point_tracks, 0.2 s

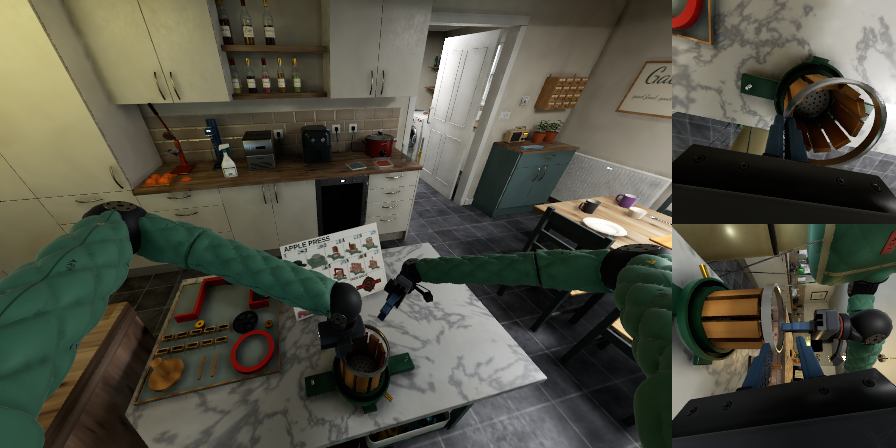R 146 274 709, -64 52 -56, 6 -70 -71, 34. L 14 347 627, 0 83 56, 98 -12 18, 4. Base. Camera 824, 0 -83 -56
0: (401.3, 286.1, 0.776)
1: (380.7, 315.9, 0.728)
2: (384.4, 308.4, 0.690)
10: (340.6, 325.0, 0.560)
11: (344.3, 349.6, 0.630)
12: (335.6, 351.6, 0.625)
base: (0.000, 0.000, 0.000)

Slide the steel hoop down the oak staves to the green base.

0: (401.1, 295.8, 0.787)
1: (381.3, 325.2, 0.729)
2: (383.8, 315.5, 0.697)
10: (340.4, 324.9, 0.559)
11: (343.6, 349.7, 0.629)
12: (336.4, 351.3, 0.625)
